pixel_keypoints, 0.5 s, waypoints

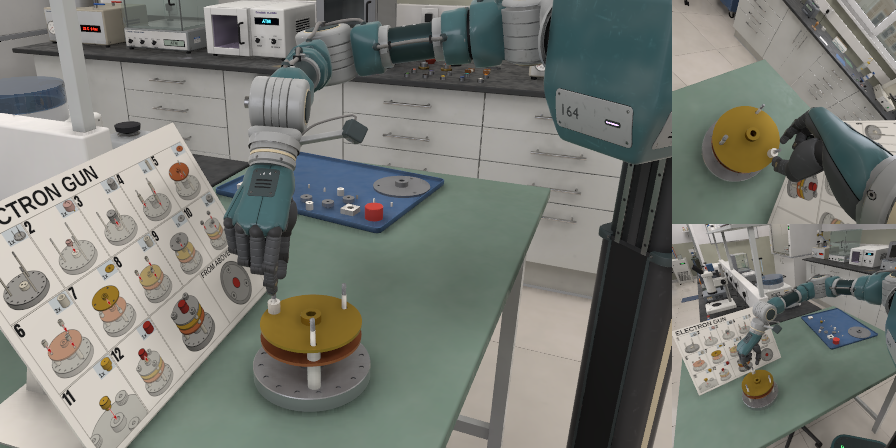R -76 67 807, 1 92 40, -20 40 -90, 12, tips 15 28 124, 15 66 126, 6 43 73, -10 40 65, -21 38 58. Base. Camera 523, -1 -91 -41

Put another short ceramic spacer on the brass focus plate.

R452373600457491595452506593t500500500i500499500m500500500r500500501l500500501 B500500500
